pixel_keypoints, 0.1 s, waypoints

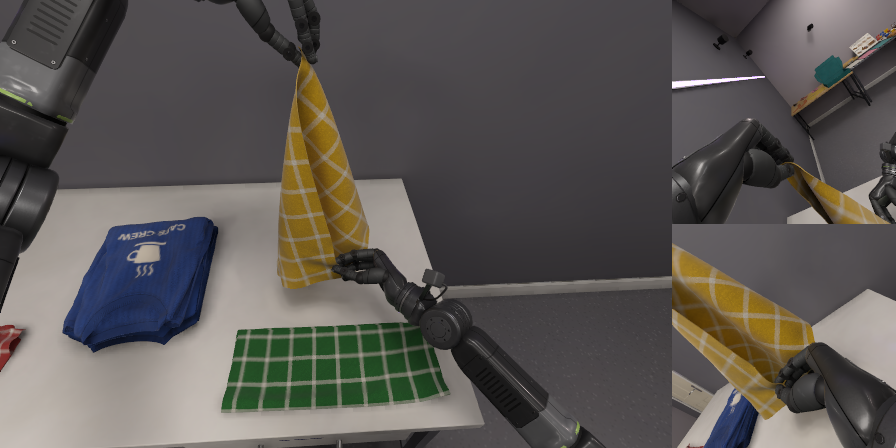R 4 86 617, -98 2 18, 12 -70 70, 0, tips 15 43 123, 21 54 125, 4 53 124, -13 49 122, -28 50 109. L -39 -225 409, 50 58 65, -86 42 28, 0, tips 14 -37 125, 20 -51 126, 4 -48 126, -12 -47 122, -27 -49 109. Base. Head -3 45. Camera 1485, 0 -71 -71

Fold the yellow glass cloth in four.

R578529528519544517518534516t502511496i499491497m500498499r500500500l500500500 L380118499439258515451245522t504477491i499512496m500507496r500499500l499499500 B500500500 E501502
